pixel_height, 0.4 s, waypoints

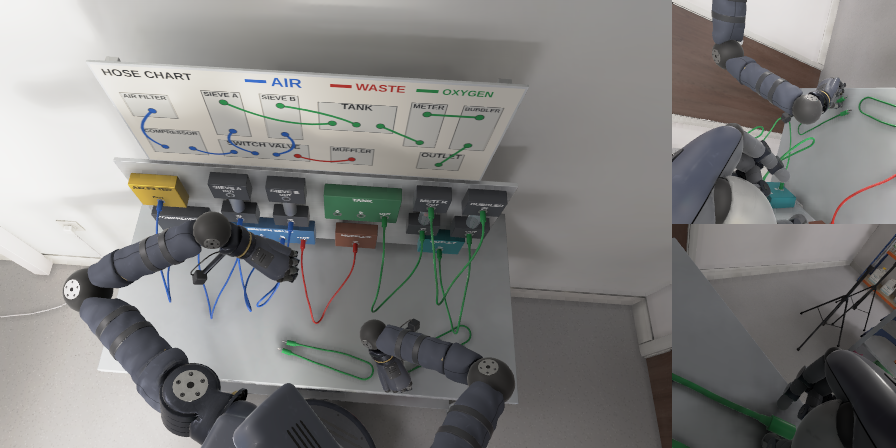R 175 1428 192, 16 99 7, 40 0 -92, 13, tips 15 27 124, 15 67 125, 7 44 74, -10 40 66, -22 39 60. L -122 1071 387, 26 91 33, -79 1 61, 19, tips 15 -23 124, 15 -71 126, 6 -43 74, -10 -40 66, -22 -39 59. Base. Camera 1442, 0 91 42, 100 1 0

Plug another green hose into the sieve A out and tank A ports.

R400375010501496499495t500503500i500497500m500500500r500500500l500499499 L284266371t500500501i500500500m500499500r500500500l501500500 B500500500
